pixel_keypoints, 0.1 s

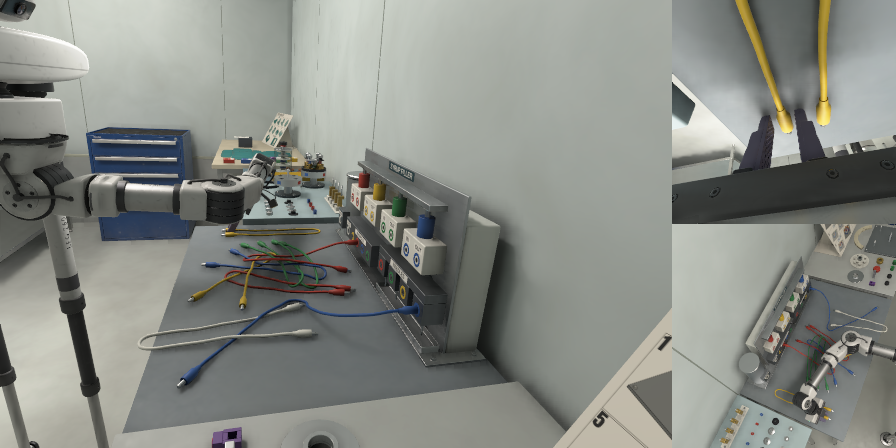R -336 11 1242, -47 87 17, 23 31 -92, 25. Base. Camera 1240, 5 -95 -32

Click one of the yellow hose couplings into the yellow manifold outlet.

R412455500396502491396505509 B500500500
